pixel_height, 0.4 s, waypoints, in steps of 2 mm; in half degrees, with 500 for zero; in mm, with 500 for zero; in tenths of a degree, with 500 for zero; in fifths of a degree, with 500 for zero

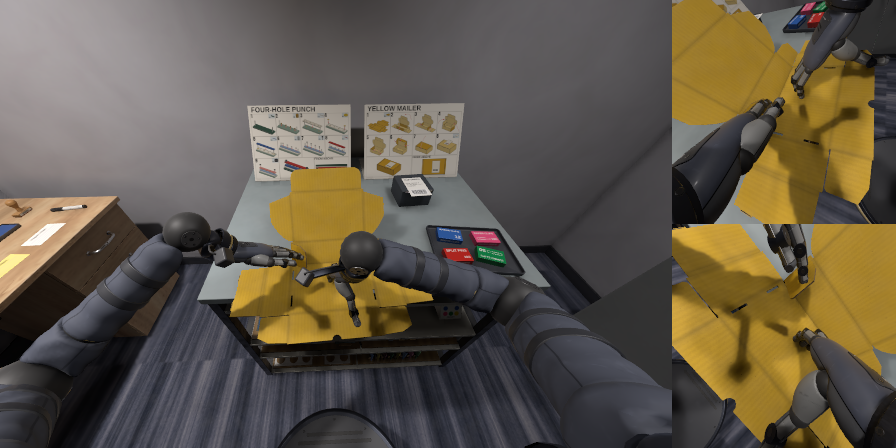R 19 520 264, 13 94 -33, -34 35 87, 96, tips 15 -35 107, 21 128 108, 3 130 109, -12 130 105, -31 124 84. L -166 490 297, 12 95 -27, -70 -12 -71, 30, tips 56 -104 74, 29 -144 95, 4 -153 103, -18 -145 97, -40 -123 85. Base. Head -2 44. Camera 1411, 0 69 72, 100 0 0

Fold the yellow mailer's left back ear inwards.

R344303442496500499500t500500500i500500500m500495504r500501499l499501499 L273286454515496502501t500500500i499501501m501499498r500500500l500500500 B500500500
